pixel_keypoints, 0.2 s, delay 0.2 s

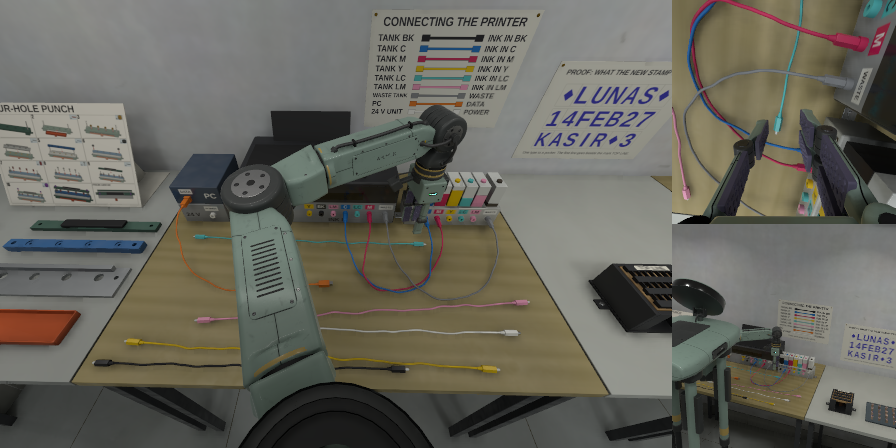R 199 -7 687, 0 71 71, -15 -70 70, 36. Base. Head 0 45. Camera 569, 0 -71 -71

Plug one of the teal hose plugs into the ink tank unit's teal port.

R593447515583514513579491513 B500500500
